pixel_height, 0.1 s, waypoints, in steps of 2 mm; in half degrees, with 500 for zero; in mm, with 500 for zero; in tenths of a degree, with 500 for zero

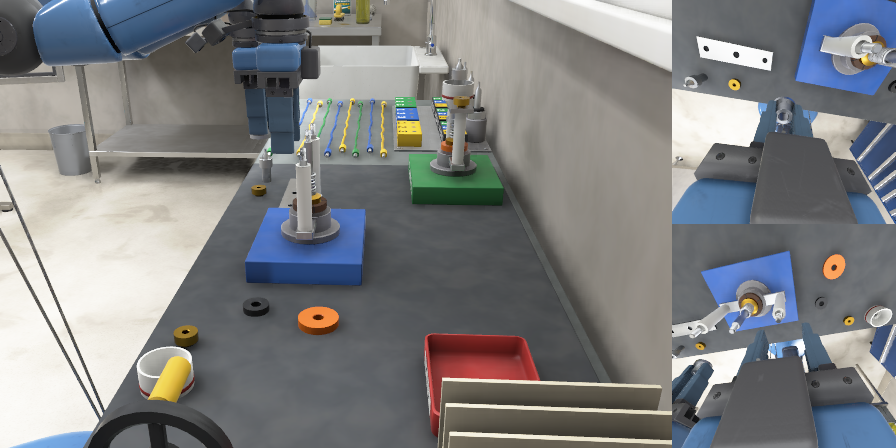R -67 229 828, 0 100 0, -7 0 -100, 49. L -124 262 1025, 3 100 -1, -7 -1 -100, 23. Base. Camera 1288, 0 39 92, 100 1 0

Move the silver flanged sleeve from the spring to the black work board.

R292126534500498500500 L255135501501500502492 B500500500
